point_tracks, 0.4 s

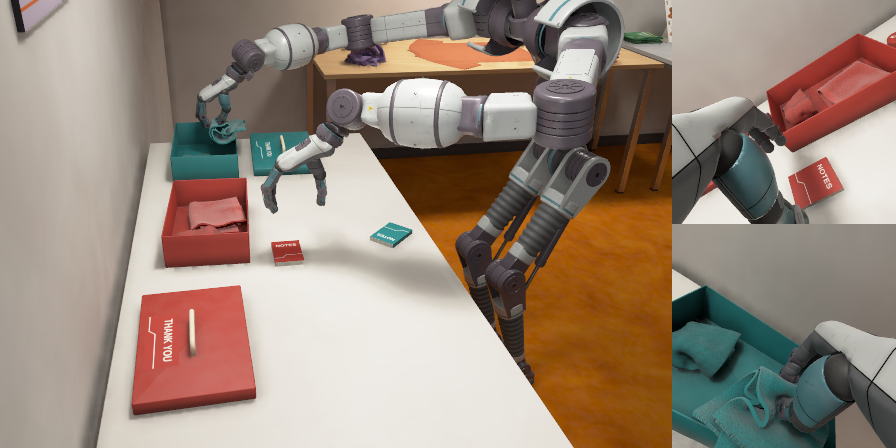R -399 -324 2048, -4 88 47, -99 4 -16, 6, tips 16 46 152, 30 71 153, 6 73 154. L -92 -55 1467, -2 88 47, 98 -9 20, 93, tips 21 -1 153, 30 -114 155, 6 -115 155. Base. Camera 789, 2 -88 -47
0: (212.0, 88.8, 1.992)
1: (218.0, 124.5, 2.050)
2: (210.0, 124.7, 2.046)
3: (0.016, 0.046, 0.152)
4: (0.030, 0.071, 0.153)
5: (0.006, 0.073, 0.154)
10: (295.4, 152.0, 1.410)
11: (319.4, 197.7, 1.478)
12: (272.1, 201.5, 1.455)
13: (0.021, -0.001, 0.153)
14: (0.030, -0.114, 0.155)
15: (0.006, -0.115, 0.155)
base: (0.000, 0.000, 0.000)

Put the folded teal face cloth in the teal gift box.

0: (197.1, 98.9, 1.999)
1: (203.5, 134.1, 2.058)
2: (197.3, 134.3, 2.055)
3: (0.023, 0.062, 0.147)
4: (0.030, 0.062, 0.150)
5: (0.006, 0.069, 0.152)
10: (295.3, 152.1, 1.410)
11: (319.4, 197.8, 1.478)
12: (272.1, 201.6, 1.455)
13: (0.022, -0.001, 0.153)
